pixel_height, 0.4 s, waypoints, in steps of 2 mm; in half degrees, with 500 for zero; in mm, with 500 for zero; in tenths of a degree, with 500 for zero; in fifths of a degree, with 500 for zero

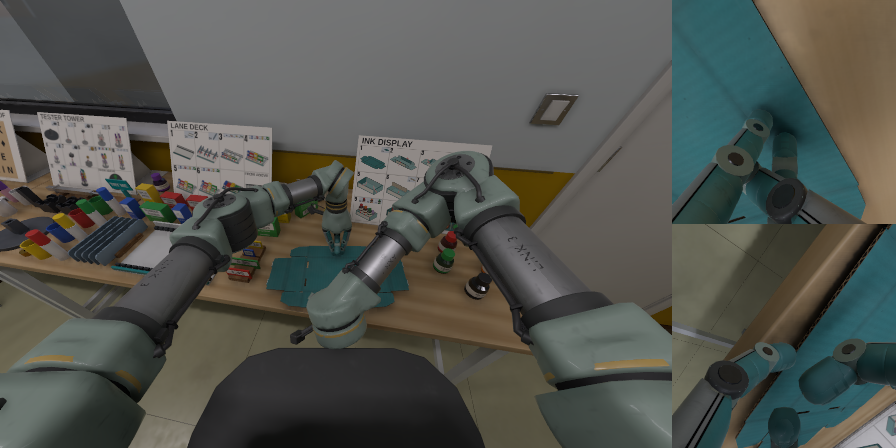R 2 547 250, 0 91 42, 1 -42 91, 9, tips 0 1 147, 17 9 108, -16 9 108. L 5 550 466, 2 99 -11, 1 11 99, 28, tips 0 -34 130, 10 -12 155, -14 -7 156. Base. Head 0 44. Camera 1414, 0 69 72, 100 0 0

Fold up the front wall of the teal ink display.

R336312429500500500500t500500500i500500500m500500501 L336249424500500502509t500500500i514496500m492501501 B500500500
